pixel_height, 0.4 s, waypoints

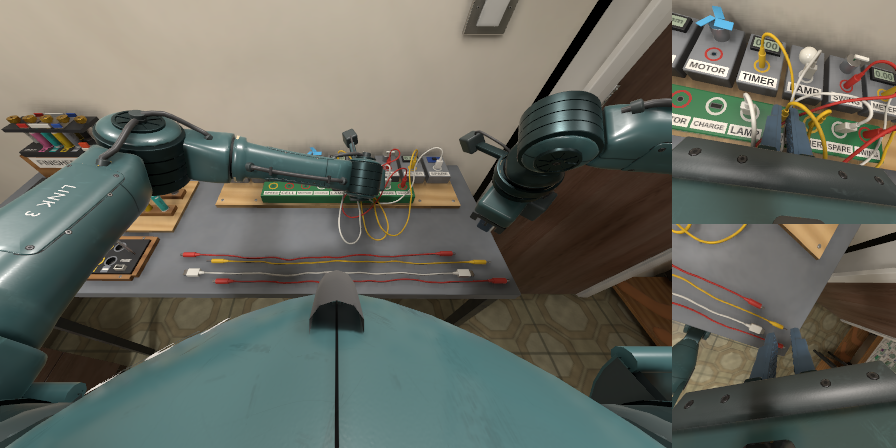R 275 328 270, 25 94 24, 67 -34 66, 18. L 48 411 465, 1 68 74, 100 -1 -1, 9. Base. Head 0 52. Camera 475, 0 79 62, 100 0 0

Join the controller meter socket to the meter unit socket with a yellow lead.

R488217146500500500500 L354180066495500500510 B500500500
